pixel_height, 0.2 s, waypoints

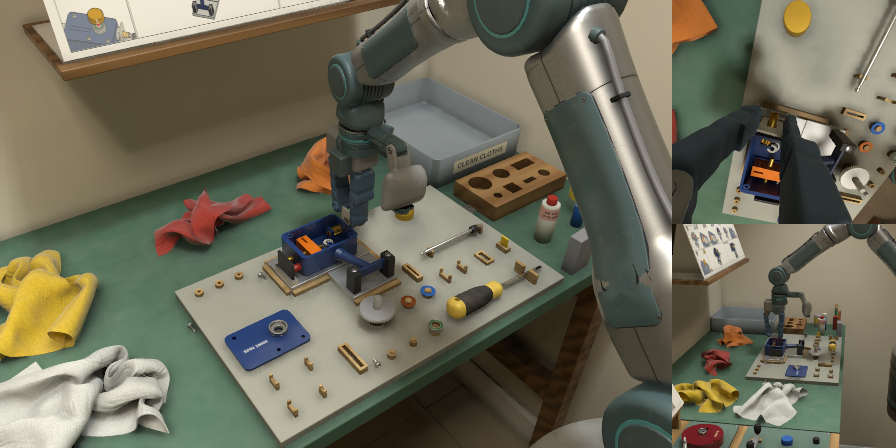R 37 617 834, 0 100 0, 57 0 -82, 29. Base. Camera 695, 0 60 80, 100 0 0

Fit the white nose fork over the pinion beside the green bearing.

R355217076500500500498
